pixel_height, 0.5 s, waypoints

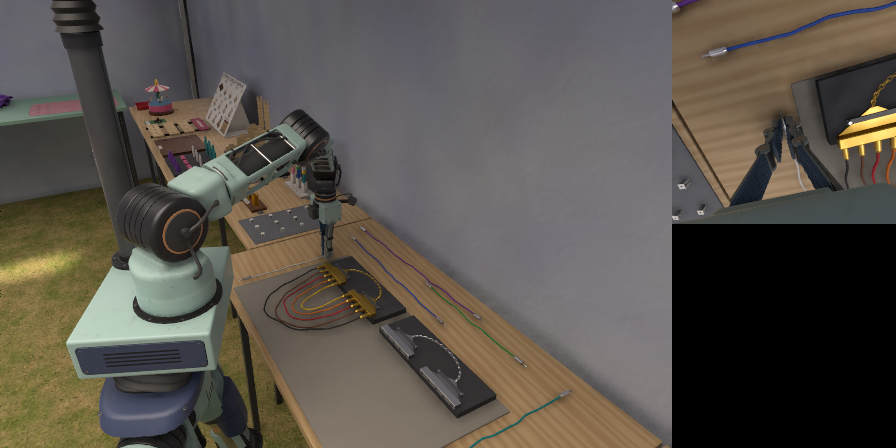R -38 771 1261, 0 100 0, 45 0 -89, 8. Base. Camera 791, -1 47 88, 100 1 0

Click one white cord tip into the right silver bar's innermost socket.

R299224137500500500492 B500500500
